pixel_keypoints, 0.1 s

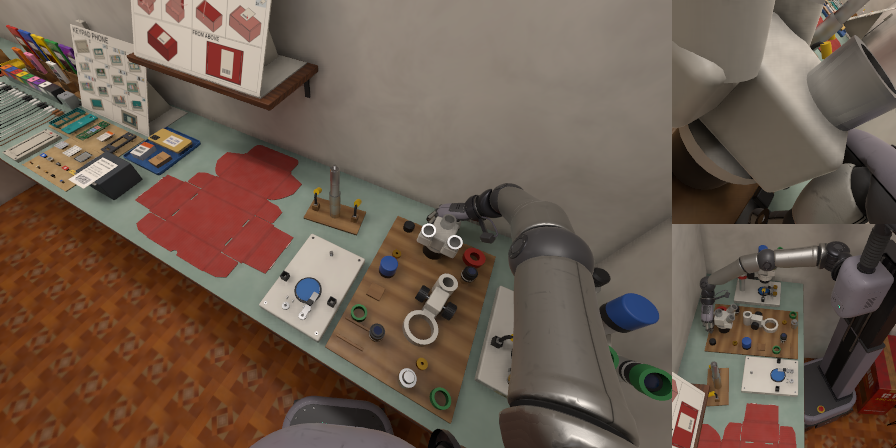R 292 21 794, -1 61 79, -86 -41 30, 27, tips 12 19 105, 20 59 105, 5 59 106, -8 34 55. Base. Camera 683, 0 -59 -81

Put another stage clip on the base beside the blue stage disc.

R616470507608516508595507504t500500500i500500500m500500500r500500500
